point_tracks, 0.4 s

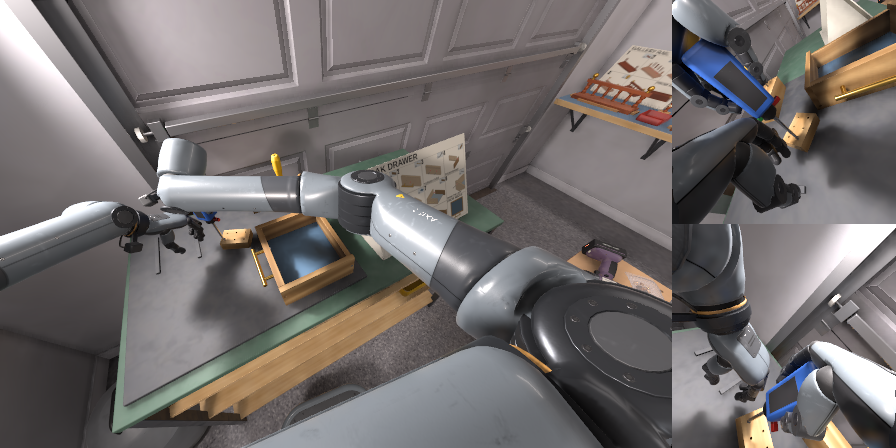R -378 -41 612, 0 63 78, -74 -52 42, 34, tips -1 21 120, 25 65 123, 6 77 124, -14 68 120. L -431 55 659, 0 65 76, -51 65 -56, 38, tips 17 -20 124, 26 -74 125, 6 -74 125, -15 -74 121. Base. Camera 635, 0 -66 -75
0: (171.9, 172.8, 0.519)
1: (201.4, 213.1, 0.601)
2: (192.1, 203.4, 0.623)
3: (-0.001, 0.021, 0.120)
4: (0.025, 0.065, 0.123)
5: (0.006, 0.077, 0.124)
6: (-0.014, 0.068, 0.120)
10: (165.5, 213.9, 0.568)
11: (180.0, 248.8, 0.643)
12: (197.2, 235.0, 0.676)
13: (0.017, -0.020, 0.124)
14: (0.026, -0.074, 0.125)
15: (0.006, -0.074, 0.125)
16: (-0.015, -0.074, 0.121)
base: (0.000, 0.000, 0.000)

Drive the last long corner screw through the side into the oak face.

0: (172.2, 173.1, 0.520)
1: (200.3, 211.9, 0.605)
2: (193.5, 204.9, 0.621)
3: (0.013, 0.066, 0.104)
4: (0.023, 0.044, 0.115)
5: (0.007, 0.062, 0.120)
6: (-0.013, 0.060, 0.118)
10: (165.6, 213.9, 0.569)
11: (180.0, 248.8, 0.644)
12: (197.2, 235.0, 0.676)
13: (0.017, -0.019, 0.124)
14: (0.025, -0.073, 0.124)
15: (0.006, -0.075, 0.125)
16: (-0.015, -0.075, 0.121)
